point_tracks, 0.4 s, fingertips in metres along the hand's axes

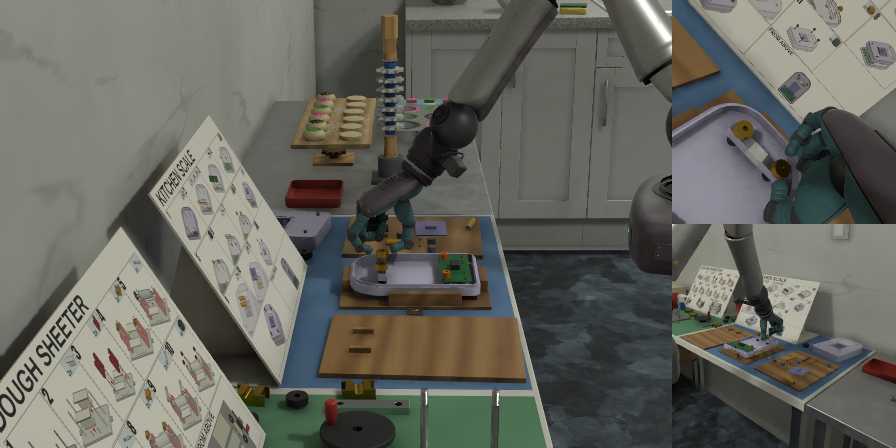R 72 50 1673, -3 95 33, -98 4 -20, 15, tips 17 26 107, 17 68 107, 6 44 74, -10 39 65, -22 40 58. Base. Camera 641, -2 -94 -33
0: (383.1, 182.3, 1.634)
1: (390.6, 253.4, 1.676)
2: (369.3, 254.4, 1.669)
3 thumb: (0.017, 0.026, 0.107)
4 index: (0.017, 0.068, 0.107)
5 middle: (0.006, 0.044, 0.074)
6 ring: (-0.010, 0.039, 0.065)
7 little: (-0.022, 0.040, 0.058)
base: (0.000, 0.000, 0.000)

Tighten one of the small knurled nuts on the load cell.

0: (383.1, 162.5, 1.622)
1: (390.6, 234.6, 1.665)
2: (369.3, 235.6, 1.658)
3 thumb: (0.017, 0.026, 0.106)
4 index: (0.017, 0.069, 0.107)
6 ring: (-0.010, 0.040, 0.065)
7 little: (-0.021, 0.039, 0.059)
